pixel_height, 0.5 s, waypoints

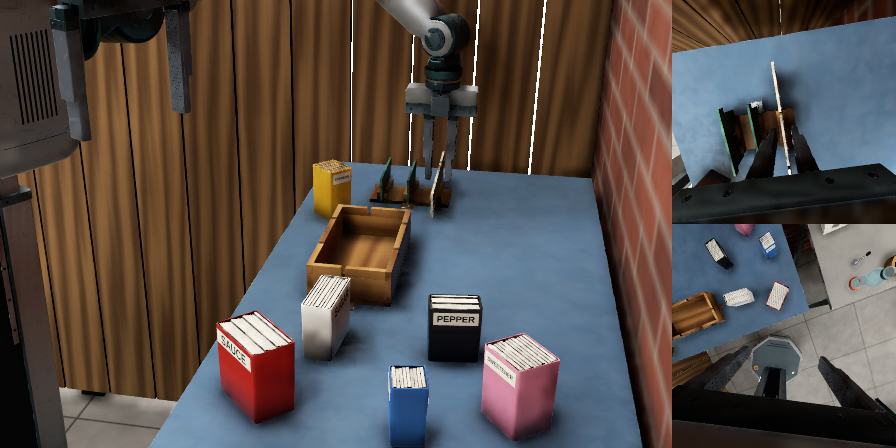R -230 281 956, 0 100 0, -65 0 -76, 128. L 194 572 1559, 0 100 0, 98 0 -20, 26. Base. Camera 627, 0 40 92, 100 0 0

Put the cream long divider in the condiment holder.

R132114346500500500500 L437178043500500500500 B500500500
